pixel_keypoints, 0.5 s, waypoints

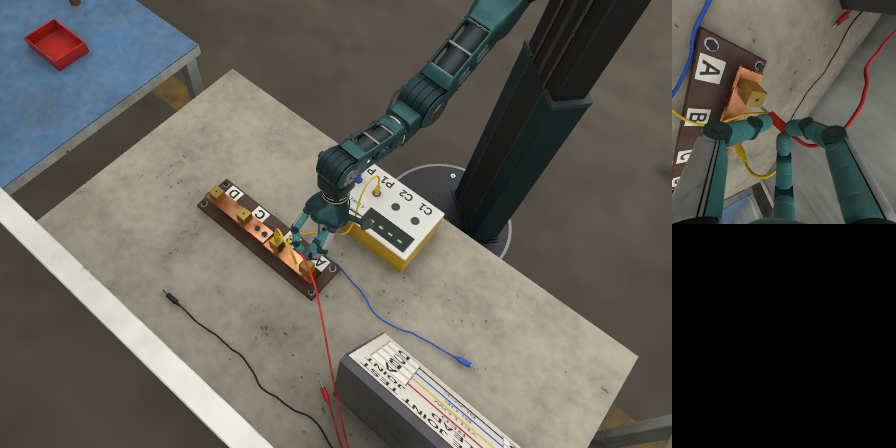R -66 60 1174, -44 79 42, -47 20 -86, 14, tips 0 -25 152, 10 6 151, -8 5 149. Base. Camera 1228, 4 -46 -89

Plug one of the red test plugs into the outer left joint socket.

R493465481471530476467534485t500500500i489494493m510494493 B500500500
